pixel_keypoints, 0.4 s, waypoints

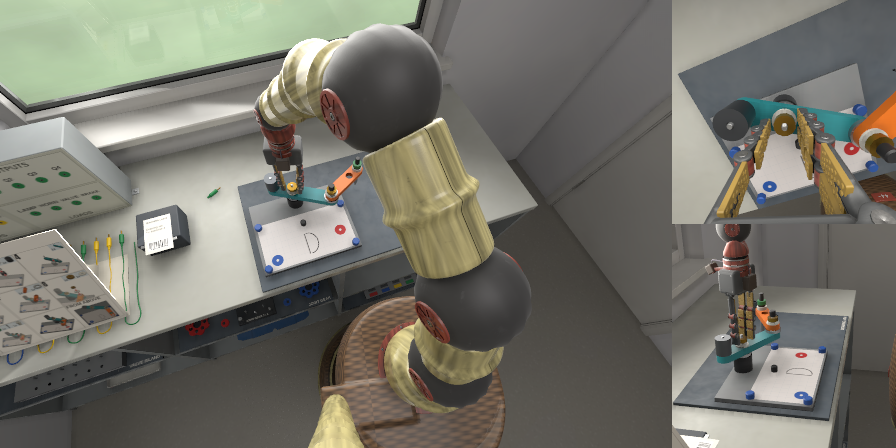R -131 -116 891, 0 45 89, 100 -1 1, 36. Camera 875, 0 -44 -90

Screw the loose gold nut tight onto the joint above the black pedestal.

R449401500448443497461436503
